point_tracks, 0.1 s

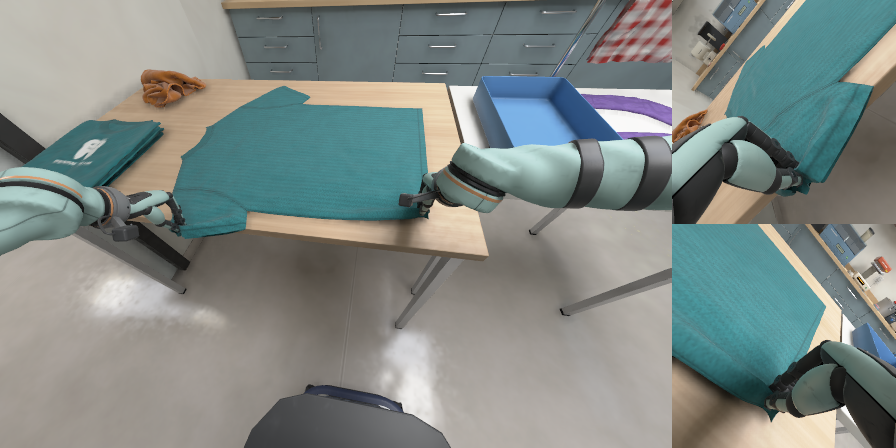R 185 -35 481, 5 58 81, 15 -81 57, 0, tips 14 32 105, 18 43 106, 7 44 105. L -333 1 477, 5 58 81, -15 81 -57, 0, tips 13 -32 105, 19 -42 106, 5 -41 106. Base. Head 9 36. Camera 404, -5 -58 -81
0: (441.0, 161.3, 0.384)
1: (422.5, 210.4, 0.475)
2: (421.9, 203.2, 0.487)
3: (0.014, 0.032, 0.105)
4: (0.018, 0.043, 0.106)
5: (0.007, 0.044, 0.105)
10: (132.8, 182.2, 0.380)
11: (174.6, 227.3, 0.472)
12: (179.7, 219.6, 0.483)
13: (0.013, -0.032, 0.105)
14: (0.019, -0.042, 0.106)
15: (0.005, -0.041, 0.106)
base: (0.000, 0.000, 0.000)
head: (0.165, 0.636)

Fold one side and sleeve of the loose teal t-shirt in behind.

0: (442.2, 167.6, 0.374)
1: (423.1, 216.7, 0.465)
2: (422.4, 209.2, 0.476)
3: (0.016, 0.067, 0.088)
4: (0.015, 0.021, 0.094)
5: (0.005, 0.033, 0.100)
10: (125.2, 189.3, 0.369)
11: (169.4, 234.2, 0.461)
12: (174.8, 226.2, 0.472)
13: (0.017, -0.067, 0.087)
14: (0.014, -0.020, 0.093)
15: (0.004, -0.031, 0.099)
